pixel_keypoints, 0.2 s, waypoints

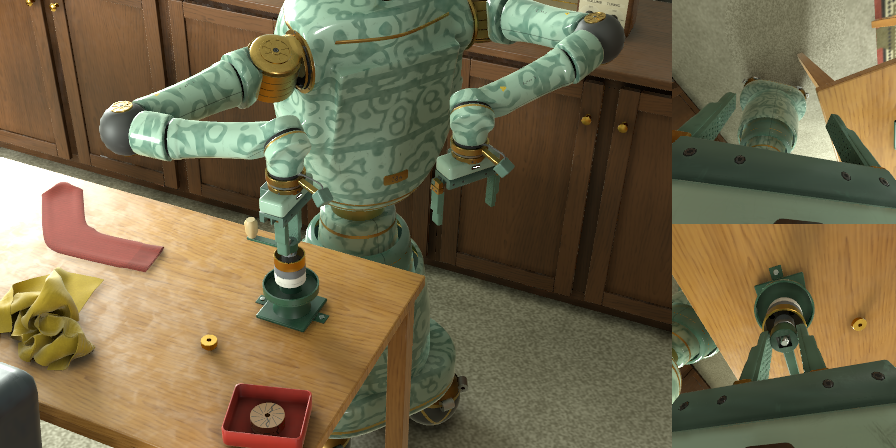R -83 32 1847, 2 81 58, -46 53 -72, 31. L 242 -30 1960, 1 80 59, -87 29 -39, 110. Camera 1268, -1 -81 -59

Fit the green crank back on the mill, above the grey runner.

R450446502458521499448538504 L631395500
